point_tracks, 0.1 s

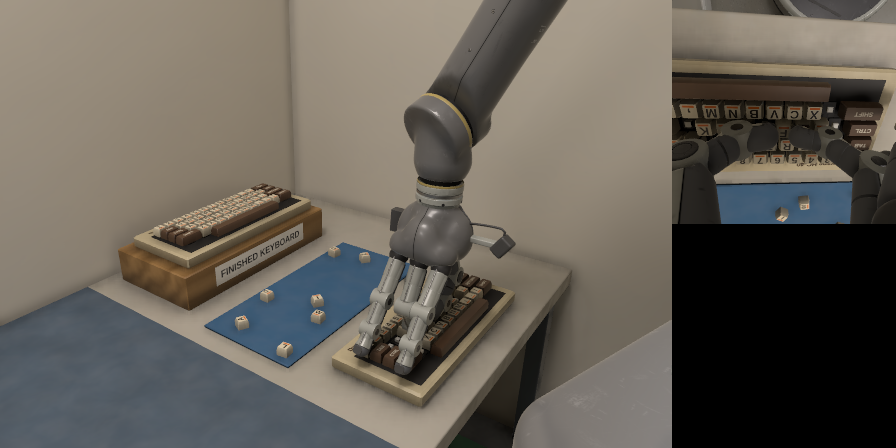R 124 135 814, -4 93 36, -59 27 -76, 9, tips 0 -17 158, 30 113 166, 0 15 160, -30 114 166. Camera 497, 0 -91 -41
0: (433.3, 240.3, 0.772)
1: (429.8, 316.4, 0.825)
2: (419.8, 324.5, 0.804)
3: (0.000, -0.017, 0.158)
4: (0.030, 0.113, 0.166)
5: (0.000, 0.015, 0.160)
6: (-0.030, 0.114, 0.166)

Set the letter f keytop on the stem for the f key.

0: (433.2, 240.3, 0.772)
1: (429.5, 316.5, 0.825)
2: (420.0, 324.3, 0.804)
3: (0.000, -0.018, 0.158)
5: (0.000, 0.014, 0.160)
6: (-0.030, 0.115, 0.166)
